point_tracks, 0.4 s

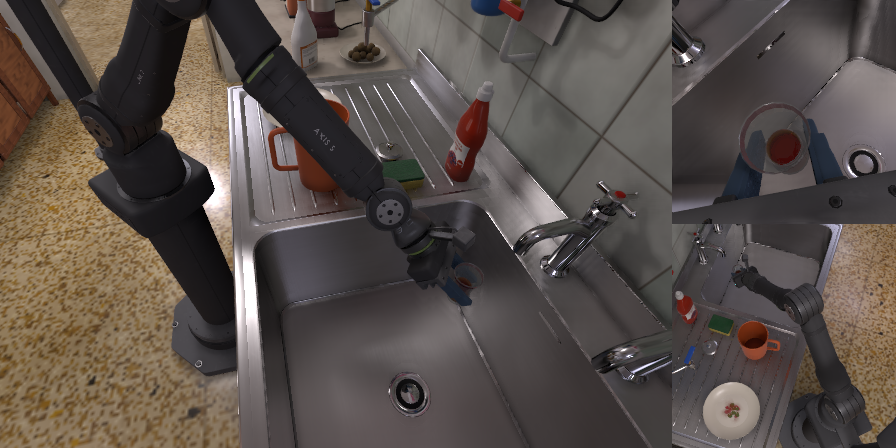R 234 116 609, 69 66 30, -42 70 -58, 39. Camera 802, 1 -64 -77
0: (424.4, 244.2, 0.573)
1: (468.2, 274.3, 0.626)
2: (461.6, 300.9, 0.591)

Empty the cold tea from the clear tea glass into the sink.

0: (422.2, 295.3, 0.606)
1: (461.5, 330.9, 0.645)
2: (458.8, 340.1, 0.633)
